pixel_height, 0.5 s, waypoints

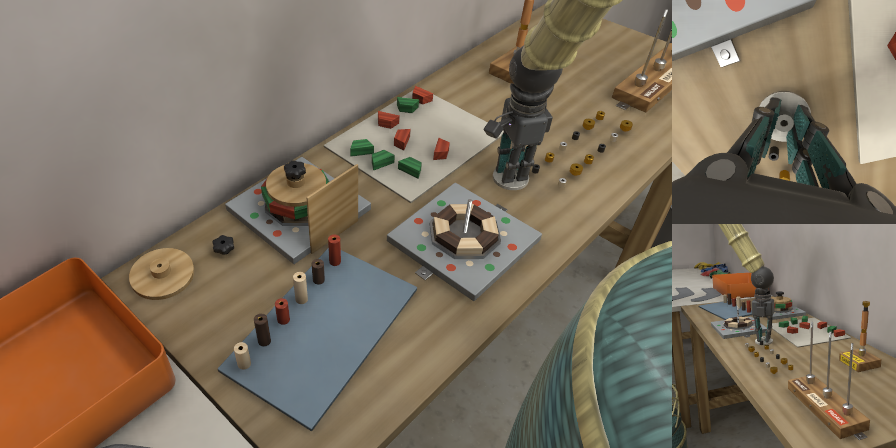R 332 839 969, 0 100 1, -18 -1 98, 20. Camera 865, -2 71 70, 100 2 0

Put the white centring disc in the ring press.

R514147087500489500491
